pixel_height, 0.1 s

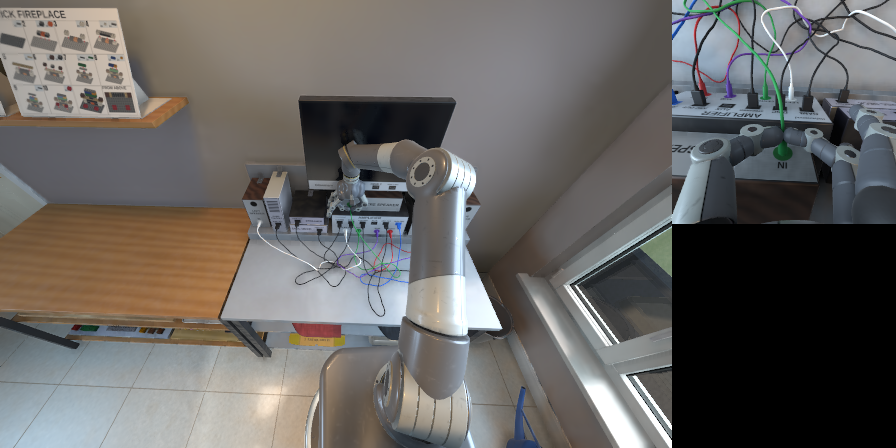R 62 691 725, 2 100 8, -100 2 4, 0, tips 0 -13 159, 30 94 176, 0 9 162, -30 94 176. Base. Camera 921, 0 74 68, 100 0 0

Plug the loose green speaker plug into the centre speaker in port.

R349206232501500500500t500506496i500502499m500491494r500502500 B500500500
